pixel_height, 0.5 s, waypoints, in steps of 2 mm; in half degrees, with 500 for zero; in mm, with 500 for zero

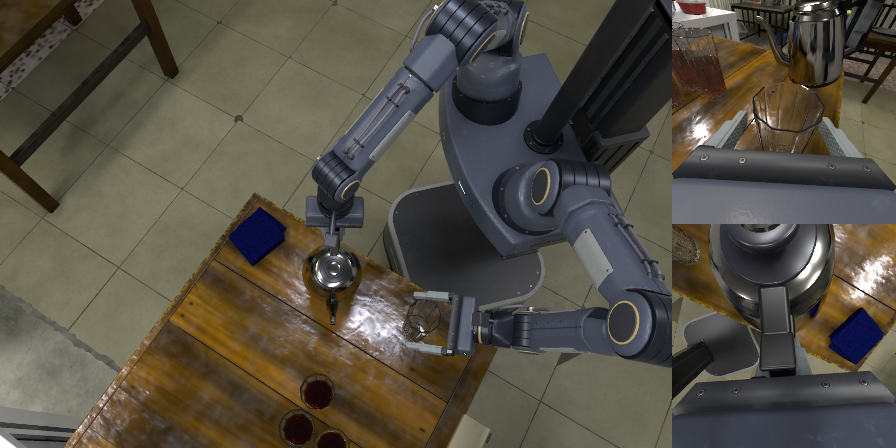R 3 1060 423, -2 100 -10, -100 -2 1, 17. L 177 1115 253, -91 37 19, 20 0 98, 97. Camera 1968, 1 92 39, 100 -1 0

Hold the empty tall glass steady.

R358212468501463500483 L415319427499500500494
